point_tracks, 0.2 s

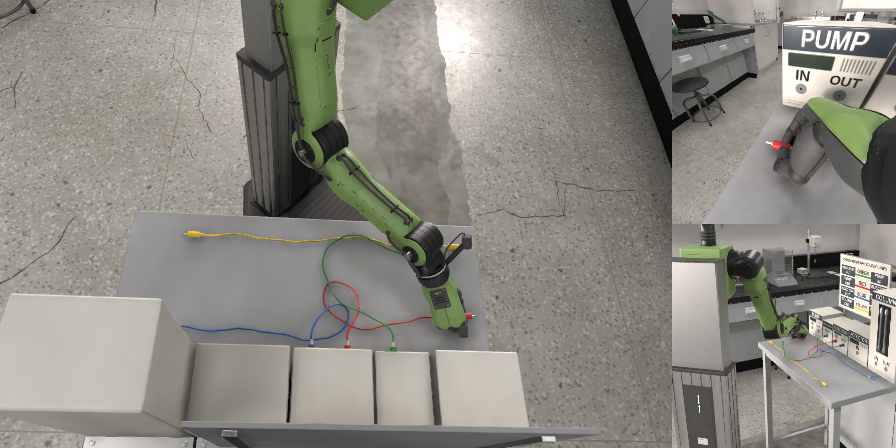R 272 202 1060, 46 39 80, 5 89 -46, 1, tips 18 34 106, 18 56 109, 6 44 66, -10 41 58. Base. Camera 1008, 9 -46 -88
0: (446.7, 303.0, 0.964)
1: (461.2, 312.7, 1.065)
2: (462.9, 322.3, 1.055)
3: (0.018, 0.034, 0.106)
4: (0.018, 0.056, 0.109)
5: (0.006, 0.044, 0.066)
6: (-0.010, 0.041, 0.058)
base: (0.000, 0.000, 0.000)

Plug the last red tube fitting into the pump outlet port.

0: (448.1, 301.1, 0.952)
1: (463.3, 311.4, 1.052)
2: (464.7, 320.6, 1.043)
3: (0.019, 0.046, 0.100)
4: (0.022, 0.043, 0.100)
5: (0.006, 0.044, 0.064)
6: (-0.010, 0.041, 0.057)
